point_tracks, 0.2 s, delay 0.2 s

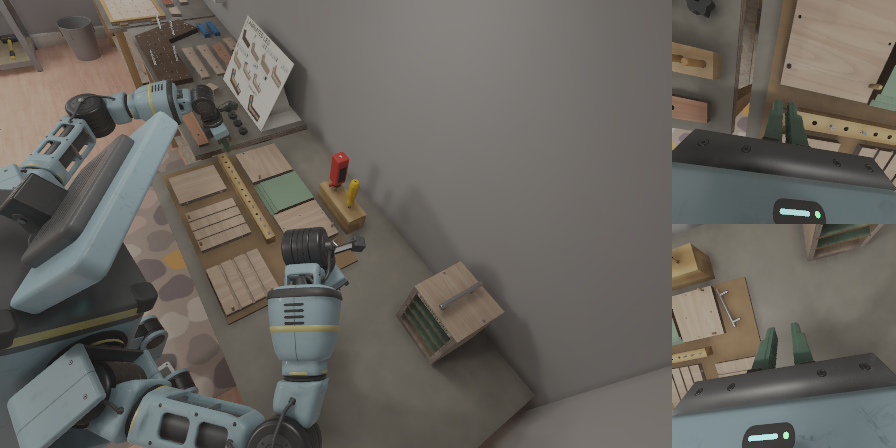R -2 124 790, 24 40 88, 52 71 -47, 20. L -394 -277 1247, 8 51 86, 52 71 -47, 6. Base. Camera 944, 11 -60 -79
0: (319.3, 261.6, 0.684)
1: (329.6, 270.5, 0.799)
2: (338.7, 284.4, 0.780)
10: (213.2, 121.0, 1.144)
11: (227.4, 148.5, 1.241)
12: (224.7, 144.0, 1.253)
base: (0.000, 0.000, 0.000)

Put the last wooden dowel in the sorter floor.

0: (319.7, 261.6, 0.684)
1: (329.8, 270.5, 0.800)
2: (339.0, 284.3, 0.781)
10: (229.4, 120.1, 1.178)
11: (241.7, 146.3, 1.276)
12: (239.5, 143.0, 1.286)
